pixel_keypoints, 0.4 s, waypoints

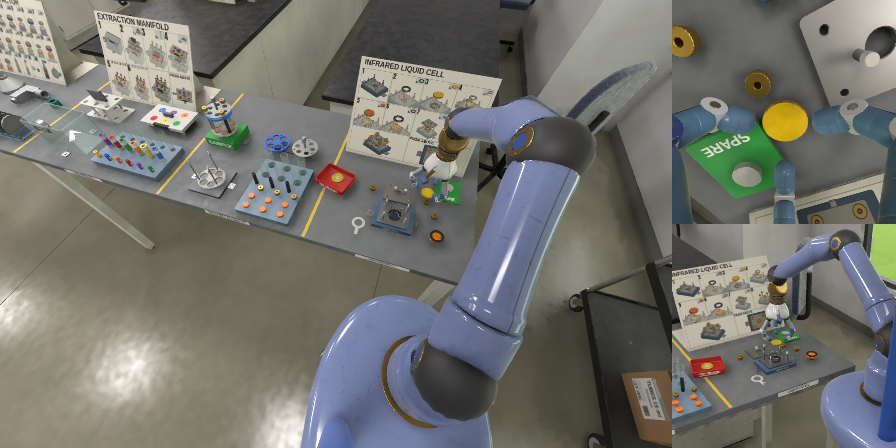R 303 -111 868, -1 54 84, -27 -81 51, 48, tips 0 -32 133, 28 16 133, -27 16 132. Base. Camera 701, 0 -53 -85

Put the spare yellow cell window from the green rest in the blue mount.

R601415525595465523585442522t500500500i500500500m500500500 B500500500
